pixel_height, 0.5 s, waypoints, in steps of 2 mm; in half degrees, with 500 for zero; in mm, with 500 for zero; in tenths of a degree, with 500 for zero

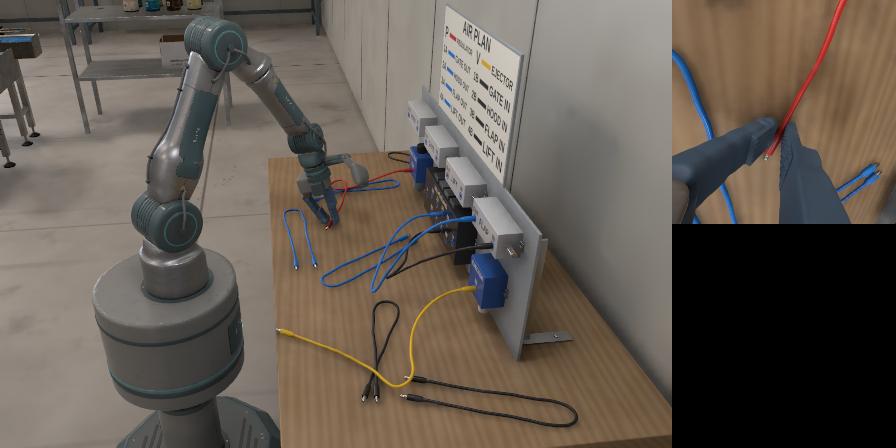R -17 848 1496, 28 96 -5, 94 -28 -17, 11. Base. Camera 1663, -1 50 87, 100 1 0

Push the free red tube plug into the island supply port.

R332221403499501501500 B500500499
